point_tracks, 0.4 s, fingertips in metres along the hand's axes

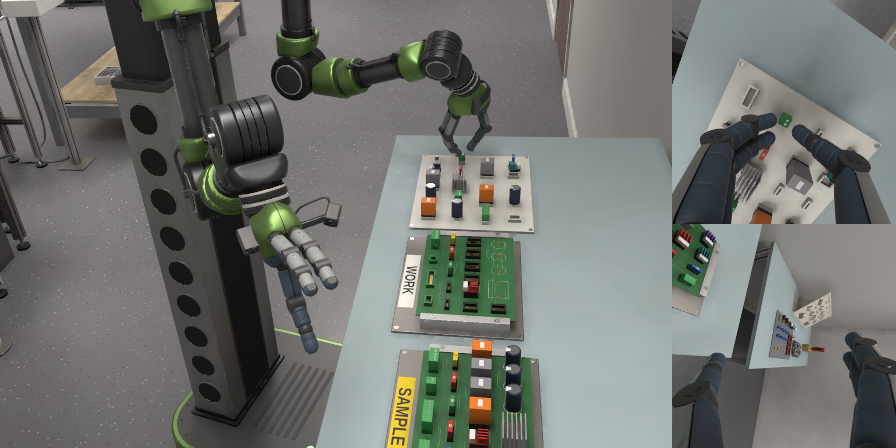R -26 100 824, 40 77 -49, 9 -57 -82, 126, tips 0 -75 146, 12 74 147, -12 74 147. L 276 -170 1583, 1 77 64, 97 -17 19, 17, tips 0 17 145, 12 -16 146, -12 -16 147. Base. Camera 787, -8 -84 -54
0: (274.7, 229.1, 0.883)
1: (308.4, 340.1, 0.883)
2: (316.8, 279.1, 0.764)
3 thumb: (0.000, -0.075, 0.146)
4 index: (0.012, 0.074, 0.147)
5 middle: (-0.012, 0.074, 0.147)
10: (468.5, 96.1, 1.506)
11: (470.3, 143.5, 1.586)
12: (454.5, 146.1, 1.579)
13 thumb: (0.000, 0.017, 0.145)
14 index: (0.012, -0.016, 0.146)
15 middle: (-0.012, -0.016, 0.147)
base: (0.000, 0.000, 0.000)

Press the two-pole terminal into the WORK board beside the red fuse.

0: (274.6, 228.8, 0.883)
1: (308.4, 339.8, 0.883)
2: (316.7, 278.9, 0.764)
10: (468.7, 102.8, 1.514)
11: (470.5, 149.6, 1.595)
12: (454.8, 152.2, 1.587)
13 thumb: (0.000, 0.018, 0.145)
